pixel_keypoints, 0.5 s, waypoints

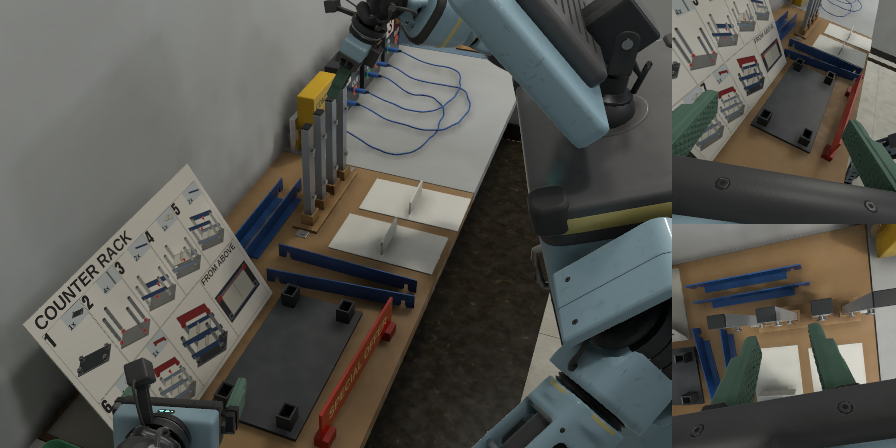R 3 -272 1459, -41 69 60, 30 -52 80, 43. L -178 201 910, 7 -25 97, 100 5 -6, 110. Base. Camera 986, -1 -78 -62

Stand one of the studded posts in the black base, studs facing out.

R515229530492312537503293533 L328817500 B500500500
